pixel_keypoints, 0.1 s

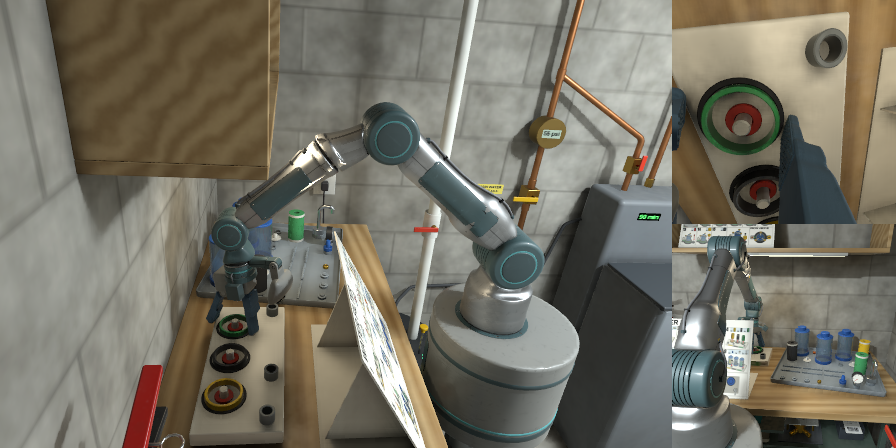R -194 237 1051, 9 92 38, 94 5 -33, 90. Base. Camera 720, 7 -90 -42

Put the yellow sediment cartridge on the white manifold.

R407581499395645500437653500 B500500500
